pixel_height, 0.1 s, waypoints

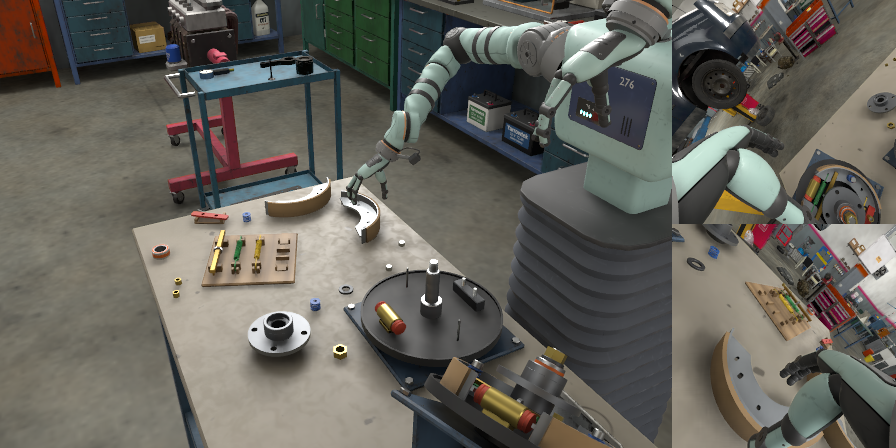R 62 747 1377, 0 100 0, -97 0 -24, 68, tips 13 -2 105, 20 80 106, 5 79 106. L 277 286 692, 0 100 0, 91 0 41, 81, tips 13 10 103, 18 -89 104, 3 -90 105. Base. Camera 814, -2 51 86, 100 3 0

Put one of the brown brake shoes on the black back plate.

R368203049500500500499t500500500i500500500m500500500 L572126528501500500500 B500500501
